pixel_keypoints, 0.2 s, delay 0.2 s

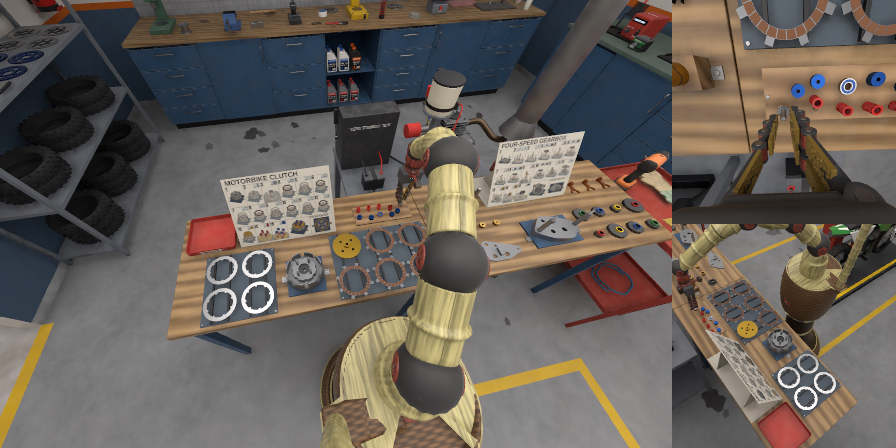R 310 -127 1142, 0 55 83, -98 16 -11, 19. Base. Camera 926, 0 -56 -83

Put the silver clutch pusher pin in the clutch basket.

R571432503568458503561460503
